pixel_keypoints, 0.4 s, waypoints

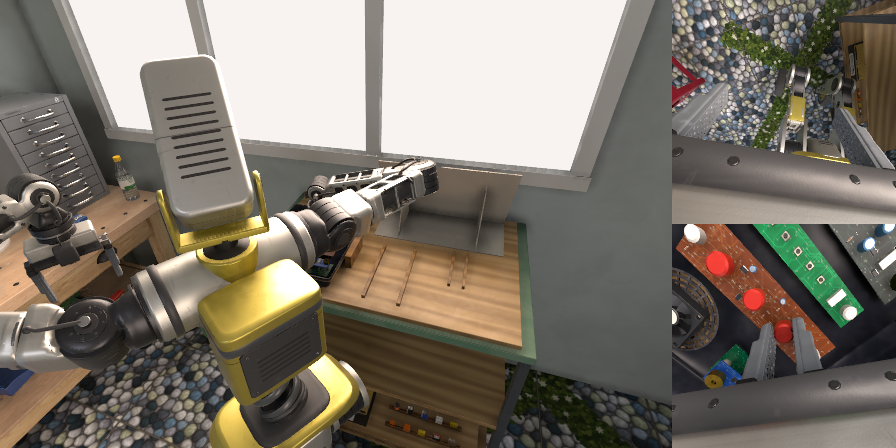R -59 55 1187, -6 75 66, 78 -38 50, 19. L -513 120 750, 5 83 56, 79 -37 48, 110. Base. Camera 768, -5 -83 -56

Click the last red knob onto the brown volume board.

R482487506479529509484526501 L223515500285565500214607500 B500500500
